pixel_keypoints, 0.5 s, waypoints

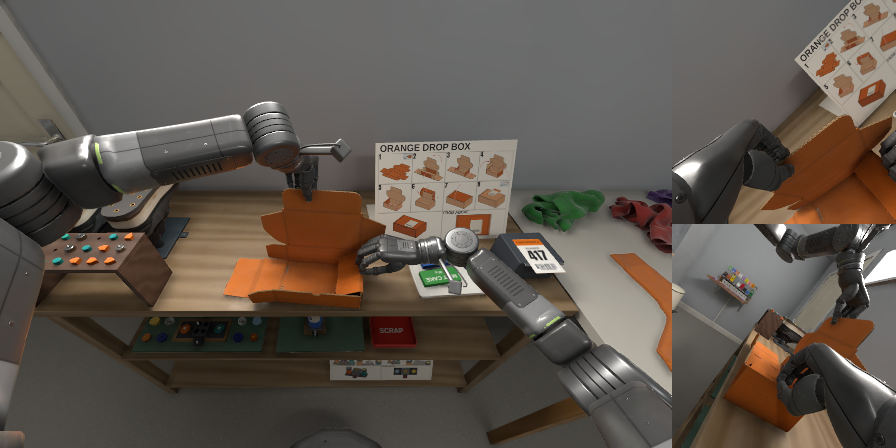R 78 118 647, -58 55 60, -81 -48 -34, 0, tips 17 48 118, 21 59 123, 4 65 124, -12 63 121, -27 65 109. L -60 -69 592, 1 69 72, -17 71 -68, 0, tips 15 -39 124, 21 -51 126, 4 -50 125, -13 -48 122, -28 -50 110. Base. Head 0 42. Camera 1408, 0 -73 -69

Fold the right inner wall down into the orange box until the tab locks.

R566541515531574508522565497t498482506i500506503m500503502r500500500l500500500 L468383501472458501474450501t502471486i498517492m501507497r502507497l500500500 B500500500
